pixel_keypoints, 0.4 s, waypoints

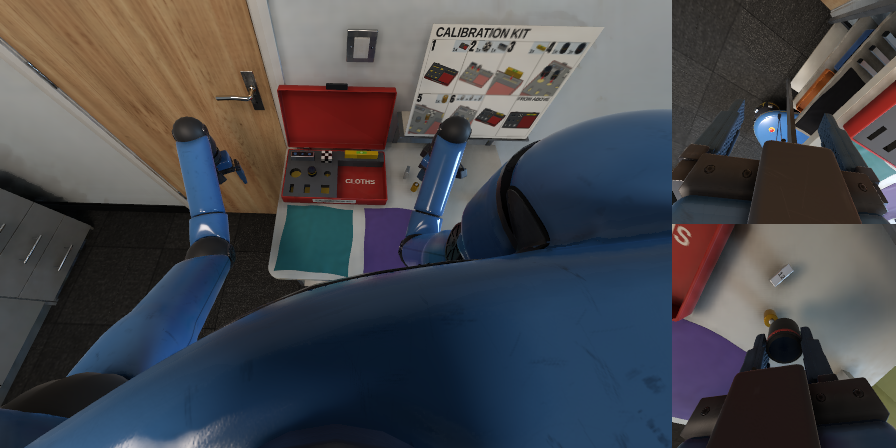R 314 -181 806, 6 24 97, 70 -70 13, 41. L -362 -136 782, 0 41 91, 93 -34 15, 94. Base. Head -22 66. Camera 775, 0 -41 -91

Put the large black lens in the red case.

R552390504541425503547408506 L375404500 B500500500
